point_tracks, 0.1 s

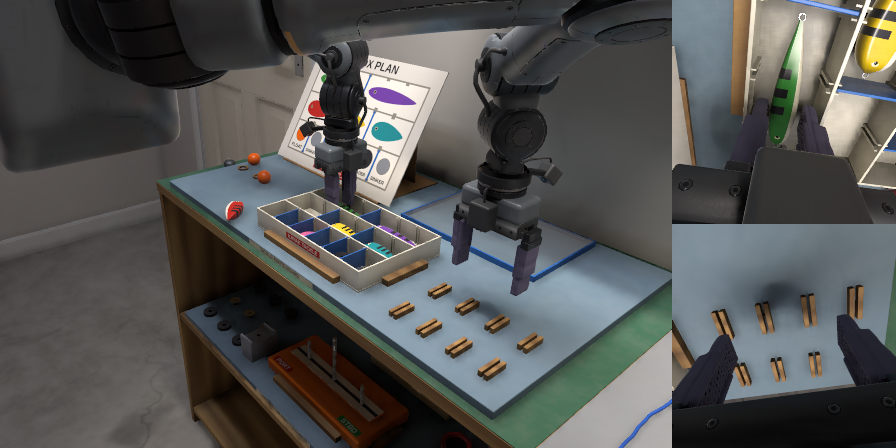R 219 64 796, -1 89 45, 63 35 -69, 93. L 9 -48 1124, -1 90 45, -78 27 -57, 30. Base. Camera 510, 1 -89 -45
0: (500.1, 190.9, 0.742)
1: (457.4, 252.6, 0.835)
2: (522.1, 284.9, 0.757)
10: (340.2, 142.3, 1.070)
11: (329.7, 202.5, 1.110)
12: (348.8, 196.3, 1.138)
base: (0.000, 0.000, 0.000)

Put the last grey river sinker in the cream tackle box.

0: (500.2, 190.6, 0.742)
1: (457.4, 252.4, 0.835)
2: (522.2, 284.7, 0.757)
10: (340.0, 130.6, 1.061)
11: (329.3, 191.6, 1.100)
12: (348.6, 185.7, 1.129)
